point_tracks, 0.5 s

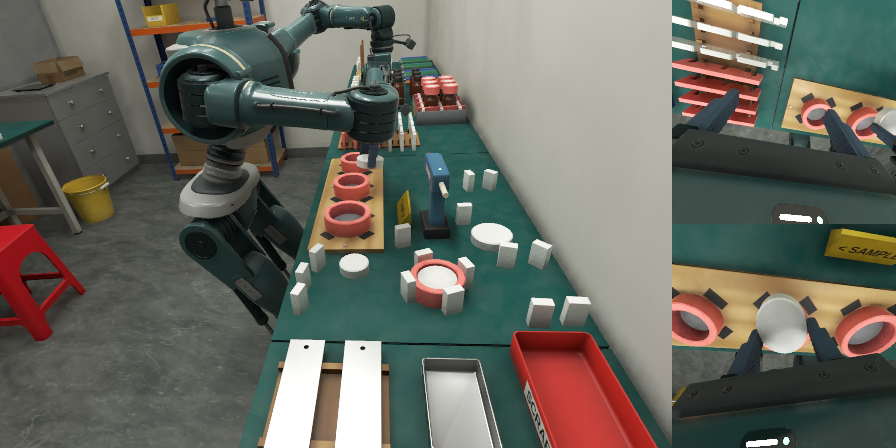R 84 -175 1041, -6 87 49, 25 48 -84, 58. L 148 -405 1214, 10 85 51, -10 52 -85, 110. Base. Camera 513, -8 -85 -52
0: (371.3, 111.7, 0.982)
1: (362.1, 152.4, 1.073)
2: (371.4, 162.5, 1.008)
10: (381.5, 50.6, 1.153)
11: (382.9, 97.5, 1.159)
12: (382.8, 87.7, 1.269)
base: (0.000, 0.000, 0.000)

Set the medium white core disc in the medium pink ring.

0: (356.2, 118.3, 0.991)
1: (345.6, 158.3, 1.079)
2: (353.6, 168.4, 1.015)
